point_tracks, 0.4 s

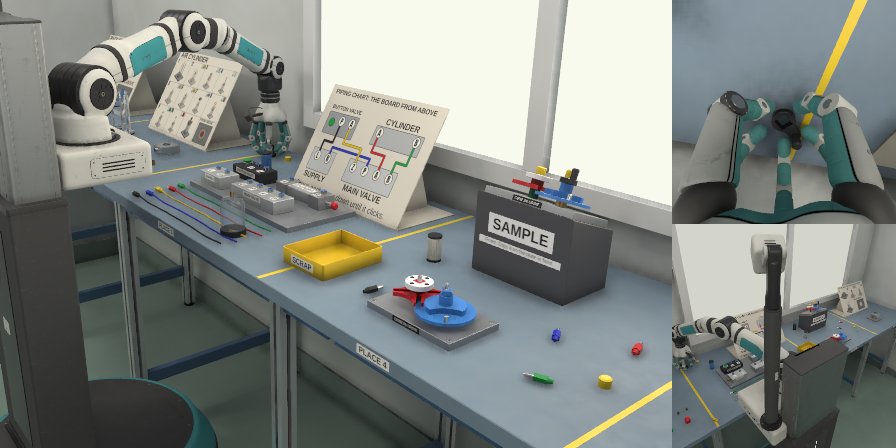R -202 -231 2304, -2 94 34, 1 -34 94, 47, tips 0 -31 146, 30 -10 147, 18 25 146, -18 26 147, -30 -10 147. Base. Camera 590, 1 -94 -34
0: (269.3, 110.0, 2.263)
1: (268.9, 151.1, 2.272)
2: (270.9, 145.9, 2.335)
3: (0.000, -0.031, 0.146)
4: (0.030, -0.010, 0.147)
5: (0.018, 0.025, 0.146)
6: (-0.018, 0.026, 0.147)
7: (-0.030, -0.010, 0.147)
base: (0.000, 0.000, 0.000)

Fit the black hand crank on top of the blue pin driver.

0: (269.4, 112.1, 2.266)
1: (269.0, 153.1, 2.275)
2: (271.0, 147.8, 2.337)
3: (0.000, -0.030, 0.146)
4: (0.028, -0.009, 0.147)
6: (-0.017, 0.024, 0.147)
7: (-0.028, -0.009, 0.147)
